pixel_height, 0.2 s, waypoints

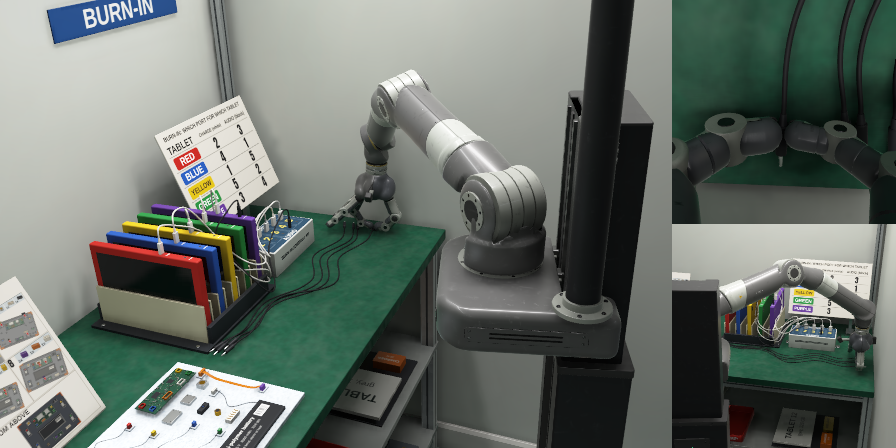R 58 846 1817, -8 100 4, -95 -9 31, 1, tips 0 -14 158, 30 121 160, 0 11 160, -30 120 162. Base. Camera 854, -2 41 91, 100 6 0

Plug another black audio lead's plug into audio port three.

R373222024501500501499t500503498i500499500m500495498r500501499 B500500500
